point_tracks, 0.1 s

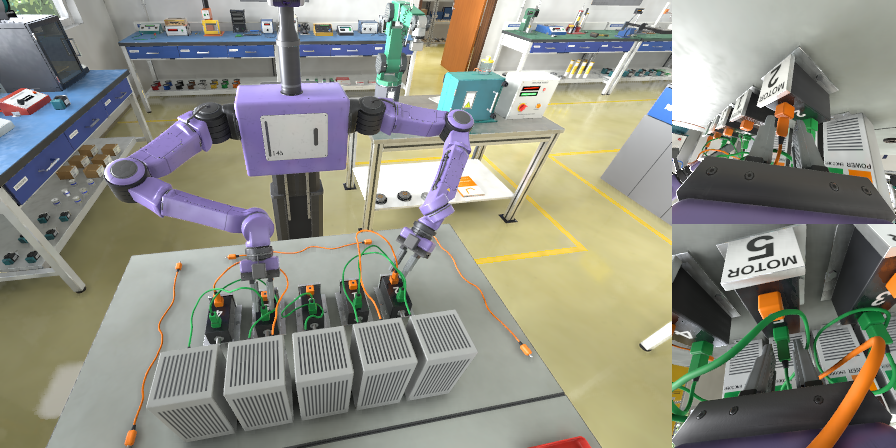R -186 211 784, 9 100 2, 99 -9 14, 27. L 182 137 882, -49 86 14, 70 49 -52, 27. Base. Camera 787, 2 -75 -66
0: (258.8, 258.4, 0.782)
1: (253.9, 305.6, 0.781)
2: (272.3, 303.2, 0.787)
10: (419.1, 234.9, 0.865)
11: (404.0, 274.6, 0.870)
12: (391.0, 265.6, 0.894)
base: (0.000, 0.000, 0.000)

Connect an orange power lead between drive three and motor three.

0: (258.4, 255.7, 0.780)
1: (253.5, 303.0, 0.779)
2: (271.9, 300.6, 0.786)
10: (419.5, 234.3, 0.865)
11: (404.3, 274.0, 0.870)
12: (391.3, 265.0, 0.894)
